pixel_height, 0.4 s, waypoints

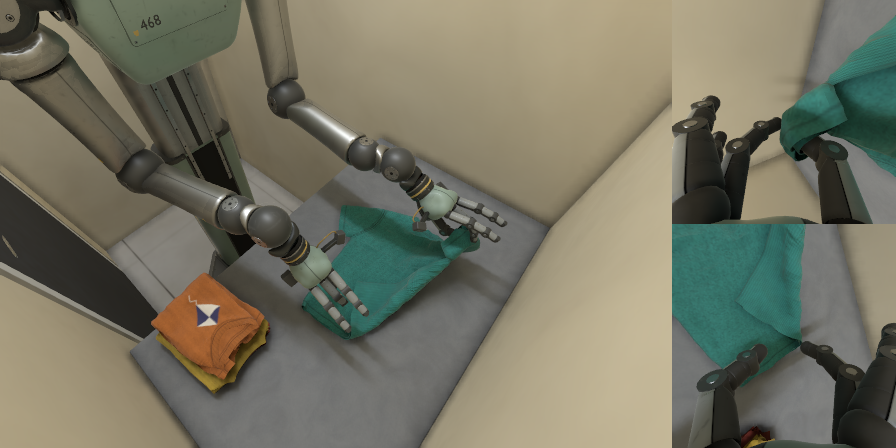R -9 672 283, 50 84 -18, 42 -42 -80, 38, tips 0 -29 145, 23 102 129, 0 27 146, -23 102 129. L 291 624 394, 71 52 -48, -43 85 29, 0, tips 0 8 146, 23 -78 145, 0 -9 149, -23 -78 145. Base. Camera 785, -1 82 57, 100 2 0

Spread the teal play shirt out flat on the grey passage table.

R340280118521527500501t500500500i500500500m500500500r500500500 L467236161t500482491i500500500m500529484r500500500 B500500500
